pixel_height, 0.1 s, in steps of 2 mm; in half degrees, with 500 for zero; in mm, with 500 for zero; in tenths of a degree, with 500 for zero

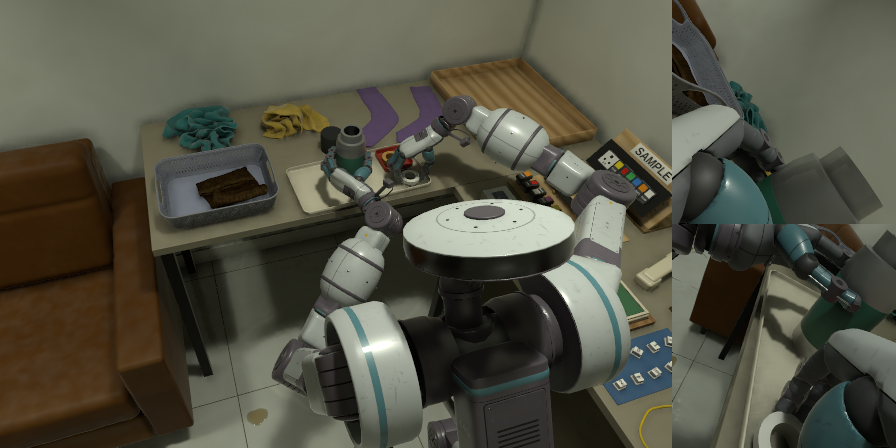R 253 1057 1196, 0 100 0, -100 0 -7, 50, tips 22 23 153, 30 93 155, 6 94 155. L 62 971 1181, 13 0 99, 99 2 -13, 78, tips 26 -10 154, 31 -109 155, 6 -108 154. Base. Camera 1890, 1 73 68, 100 -2 0

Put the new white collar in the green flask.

R410174416500500500485t501519497i499487498m500493499 L349157456499500498485t500450489i498532496m500518497 B500500500
